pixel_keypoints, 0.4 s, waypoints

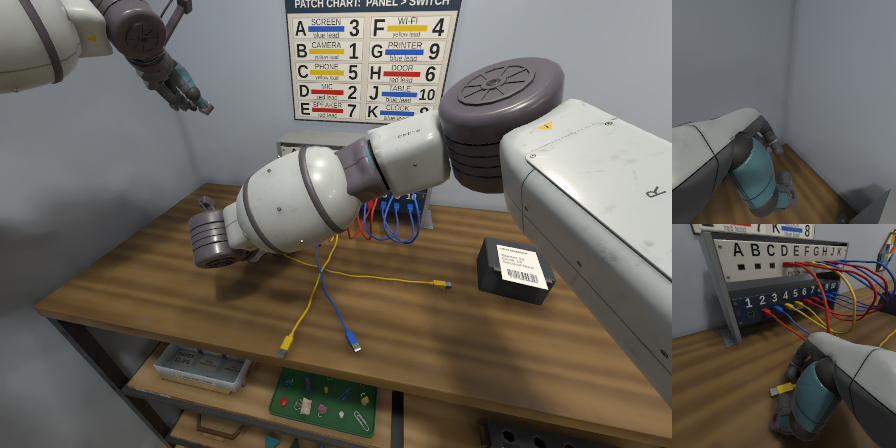R -168 72 712, -26 43 87, 88 -27 39, 14, tips 25 34 133, 26 83 135, 9 54 93. L -325 -268 651, 33 43 84, 81 32 -48, 14, tips 24 -34 133, 26 -83 135, 8 -54 93. Base. Head -5 34. Camera 457, 0 -83 -56

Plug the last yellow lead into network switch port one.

R438513501431543504440538499t499504500i500495500m500500500 L320264501370333498359331503t500501500i500500500m500499499 B500500500 E500500
